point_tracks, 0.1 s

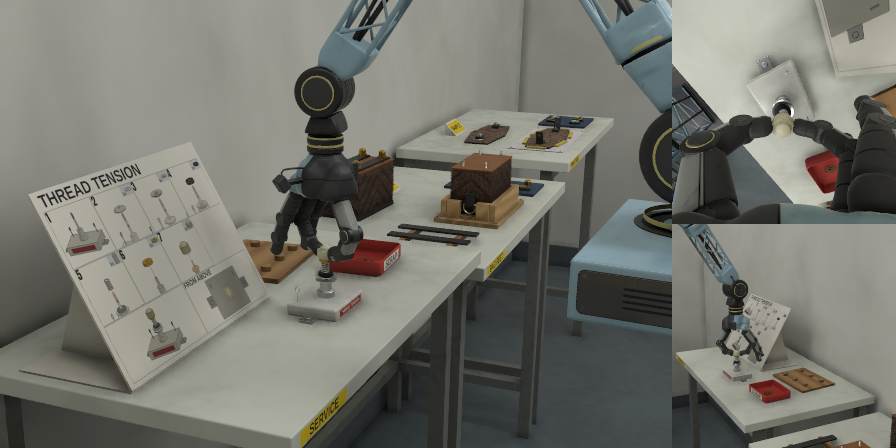R -18 53 1636, 0 96 27, -61 -22 76, 23, tips 0 -26 158, 30 99 175, 0 20 160, -30 95 176. Camera 578, 0 -96 -27
0: (324.3, 184.6, 1.604)
1: (332.1, 257.6, 1.620)
2: (316.7, 251.5, 1.652)
3: (0.000, -0.026, 0.158)
4: (0.030, 0.099, 0.175)
5: (0.000, 0.020, 0.160)
6: (-0.030, 0.095, 0.176)

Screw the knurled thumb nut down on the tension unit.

0: (324.4, 184.7, 1.604)
1: (326.2, 257.1, 1.623)
2: (323.3, 252.2, 1.649)
3: (0.000, -0.019, 0.155)
4: (0.030, 0.096, 0.176)
5: (0.000, 0.010, 0.155)
